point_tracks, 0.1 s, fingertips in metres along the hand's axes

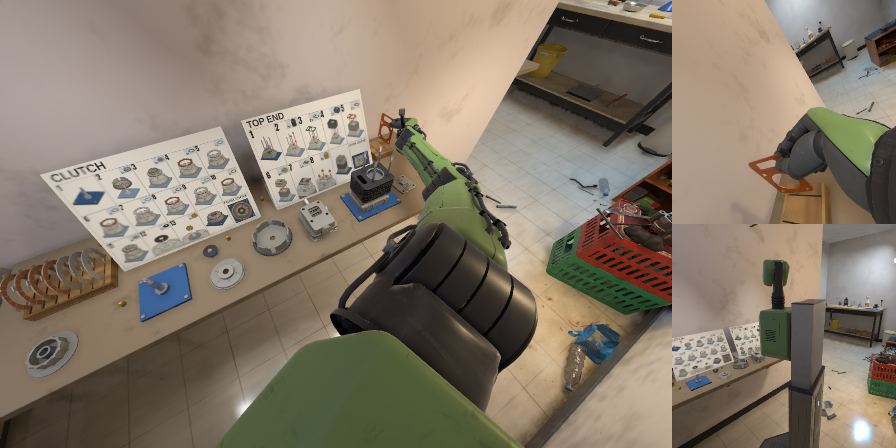R 225 -391 870, -46 -44 77, 88 -36 32, 0, tips 15 40 124, 23 50 126, 8 51 125, -10 34 65. Base. Head -49 54. Camera 628, 0 -58 -81
0: (415.9, 125.4, 0.777)
1: (391.0, 122.9, 0.867)
2: (395.1, 121.8, 0.873)
3 thumb: (0.015, 0.040, 0.124)
4 index: (0.023, 0.050, 0.126)
5 middle: (0.008, 0.051, 0.125)
6 ring: (-0.010, 0.034, 0.065)
base: (0.000, 0.000, 0.000)
head: (-0.850, 0.950)

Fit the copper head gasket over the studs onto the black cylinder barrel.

0: (416.6, 123.4, 0.772)
1: (391.4, 121.1, 0.861)
2: (395.5, 120.0, 0.868)
3 thumb: (0.018, 0.065, 0.112)
4 index: (0.020, 0.037, 0.120)
5 middle: (0.005, 0.040, 0.119)
6 ring: (-0.010, 0.034, 0.064)
head: (-0.848, 0.950)
